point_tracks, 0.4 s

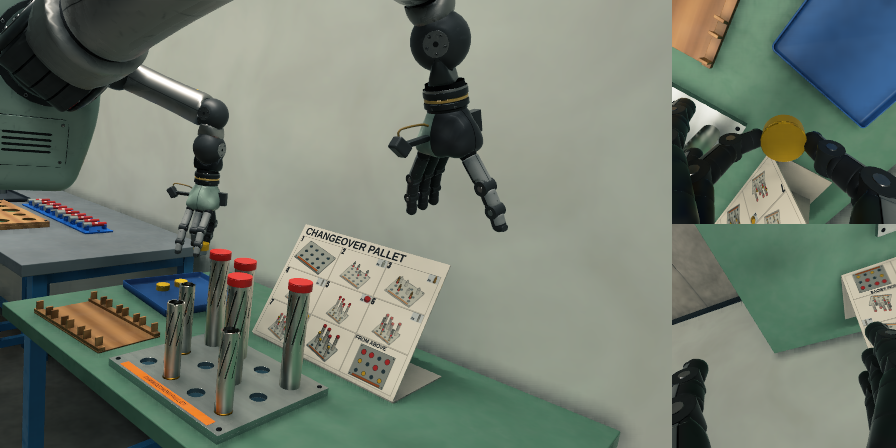R 174 -21 791, 17 91 37, -56 -22 80, 126, tips 0 -75 145, 23 74 147, 0 74 147, -23 74 147. L -329 46 1352, -12 97 19, 20 -17 97, 30, tips 0 24 144, 23 -78 145, 0 -23 145, -23 -78 145. Base. Camera 524, 12 -98 -18
0: (447.9, 126.4, 0.747)
1: (496.4, 218.8, 0.732)
2: (421.4, 199.0, 0.849)
3: (0.000, -0.075, 0.145)
4: (0.023, 0.074, 0.147)
5: (0.000, 0.074, 0.147)
6: (-0.023, 0.074, 0.147)
10: (204.9, 193.8, 1.329)
11: (205.4, 239.9, 1.376)
12: (196.6, 244.0, 1.328)
13: (0.000, 0.024, 0.144)
14: (0.023, -0.078, 0.145)
15: (0.000, -0.023, 0.145)
16: (-0.023, -0.078, 0.145)
base: (0.000, 0.000, 0.000)

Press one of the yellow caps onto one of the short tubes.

0: (448.2, 126.5, 0.746)
1: (496.7, 219.0, 0.732)
2: (421.7, 199.1, 0.849)
10: (212.0, 178.1, 1.240)
11: (210.7, 228.6, 1.280)
12: (204.2, 231.2, 1.246)
13: (0.000, -0.004, 0.132)
15: (0.000, 0.017, 0.124)
